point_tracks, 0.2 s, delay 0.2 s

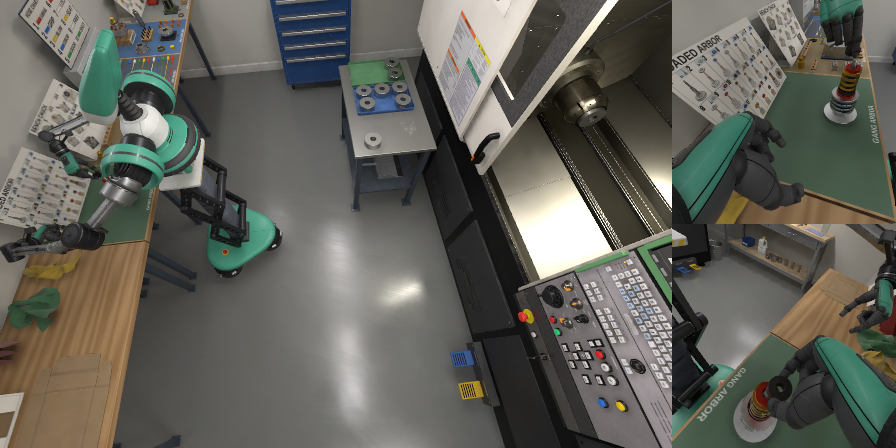R -1190 -246 1387, 35 31 89, 29 86 -41, 17, tips 15 24 124, 15 67 125, 6 45 62, -10 43 56, -22 42 51. L -1233 42 1291, 39 7 92, 67 66 -34, 35, tips 15 -13 125, 15 -81 125, 7 -44 74, -10 -41 66, -21 -39 60. Base. Camera 1361, -2 -43 -90
0: (65.7, 161.1, 1.281)
1: (95.0, 170.3, 1.395)
2: (94.5, 176.2, 1.380)
3: (0.015, 0.024, 0.124)
4: (0.015, 0.067, 0.125)
5: (0.006, 0.045, 0.062)
6: (-0.010, 0.043, 0.056)
7: (-0.022, 0.042, 0.051)
10: (31.4, 231.1, 1.181)
11: (69.6, 236.2, 1.282)
12: (65.4, 228.3, 1.300)
13: (0.015, -0.013, 0.125)
14: (0.015, -0.081, 0.125)
15: (0.007, -0.044, 0.074)
16: (-0.010, -0.041, 0.066)
17: (-0.021, -0.039, 0.060)
base: (0.000, 0.000, 0.000)

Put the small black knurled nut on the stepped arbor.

0: (69.7, 161.5, 1.290)
1: (98.4, 172.0, 1.400)
2: (98.1, 175.4, 1.391)
3: (0.016, 0.045, 0.118)
4: (0.018, 0.046, 0.119)
5: (0.006, 0.044, 0.063)
7: (-0.021, 0.041, 0.051)
10: (31.4, 231.0, 1.181)
11: (69.6, 236.1, 1.282)
12: (65.5, 228.2, 1.300)
